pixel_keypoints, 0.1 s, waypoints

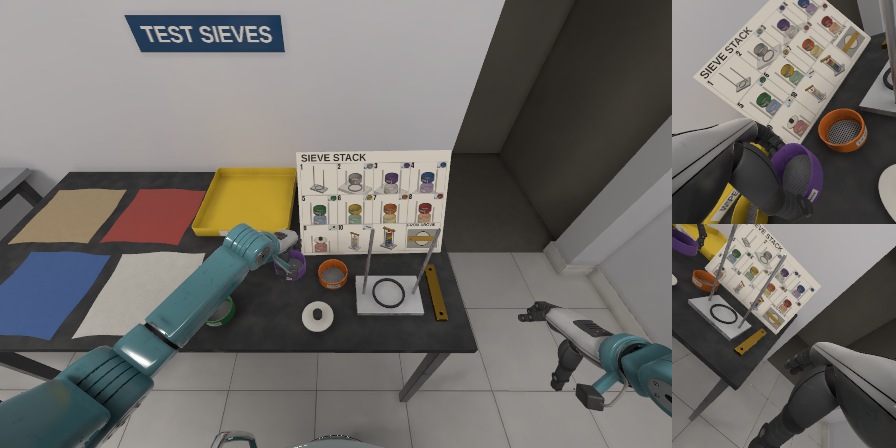R 372 225 521, 0 67 74, 0 -74 67, 96, tips 15 -12 123, 21 106 124, 4 106 125. L -119 99 738, 0 66 75, -27 72 -64, 73, tips 15 -3 124, 21 -91 126, 4 -91 125. Base. Head 0 48. Camera 1488, 0 -67 -74

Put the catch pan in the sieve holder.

R744642498 L439518445441584456453545447t501480500i500512501m500506500 B500500500 E498500
